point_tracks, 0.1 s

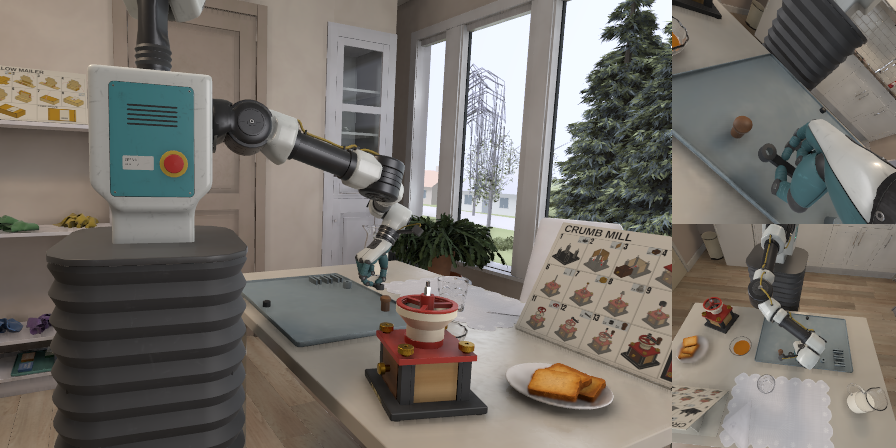R 105 180 1354, -3 99 13, -80 5 -59, 4, tips 18 32 108, 19 56 109, 6 45 63, -10 43 56, -22 42 51. Base. Camera 1143, 3 -99 -12
0: (372.8, 244.5, 1.339)
1: (374.4, 285.0, 1.361)
2: (368.2, 286.0, 1.347)
3: (0.018, 0.032, 0.108)
4: (0.019, 0.056, 0.109)
5: (0.006, 0.045, 0.063)
6: (-0.010, 0.043, 0.056)
7: (-0.022, 0.042, 0.051)
base: (0.000, 0.000, 0.000)

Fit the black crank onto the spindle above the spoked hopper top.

0: (373.1, 240.1, 1.337)
1: (374.1, 280.8, 1.358)
2: (368.8, 281.7, 1.346)
3: (0.018, 0.036, 0.104)
4: (0.021, 0.045, 0.102)
5: (0.007, 0.045, 0.063)
7: (-0.021, 0.042, 0.051)
